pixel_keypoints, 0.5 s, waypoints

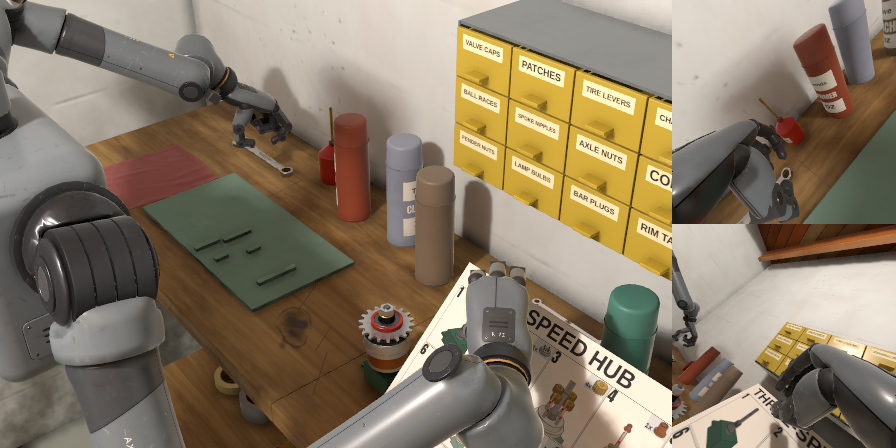R 181 94 1033, 19 2 98, 4 -100 1, 12, tips 17 32 124, 25 61 124, 6 61 124, -14 61 121. L -143 -156 1681, 6 84 54, -92 26 -30, 16, tips 18 -24 108, 26 -68 109, 6 -44 75, -13 -40 67. Base. Camera 1780, -5 -84 -54

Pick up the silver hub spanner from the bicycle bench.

R648627500t500500500i500500500m500499500r500500500 L415279577414364571428353578t500500500i500500500m500500500r500500500 B500500500
